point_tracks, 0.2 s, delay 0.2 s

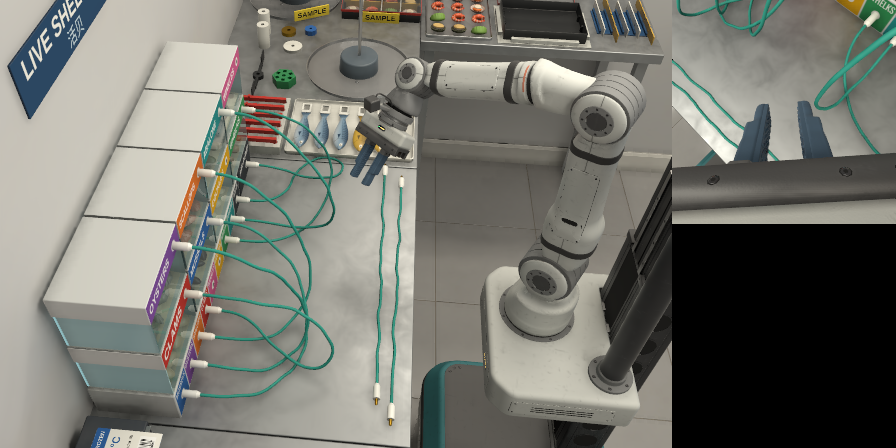R 53 -99 1407, -48 84 27, -67 -55 50, 24. Base. Camera 1181, 1 -68 -73
0: (390.3, 123.3, 1.375)
1: (368.4, 180.0, 1.397)
2: (353.8, 169.2, 1.418)
base: (0.000, 0.000, 0.000)

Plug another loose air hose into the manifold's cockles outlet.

0: (393.9, 166.4, 1.346)
1: (381.8, 226.9, 1.362)
2: (363.0, 218.4, 1.378)
